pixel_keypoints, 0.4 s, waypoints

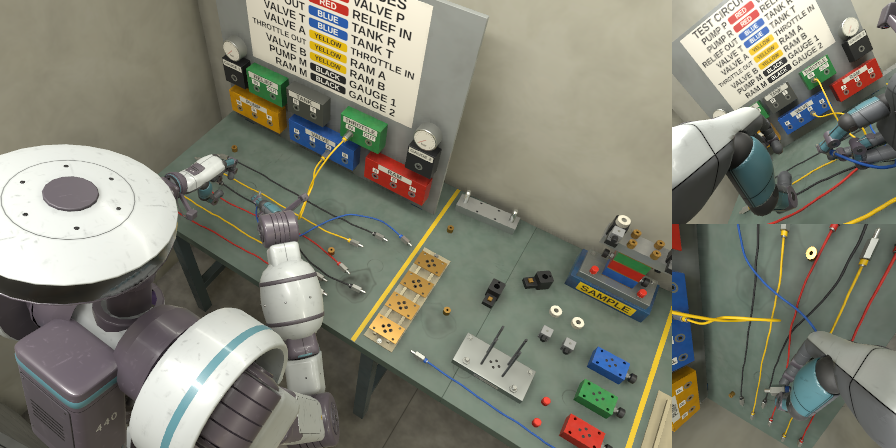R -216 -56 1472, -56 -56 60, 23 59 77, 1, tips 21 43 153, 24 72 155, 9 56 79. L -302 -105 1449, 23 26 94, -51 85 -11, 19, tips 24 -31 134, 25 -86 135, 9 -54 92. Base. Camera 2067, 2 -59 -80

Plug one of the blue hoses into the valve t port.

R455460551448417557448422552t502521493i504478492m500499501 L370418500386450500394433500t500500500i500501500m500500500 B500500500
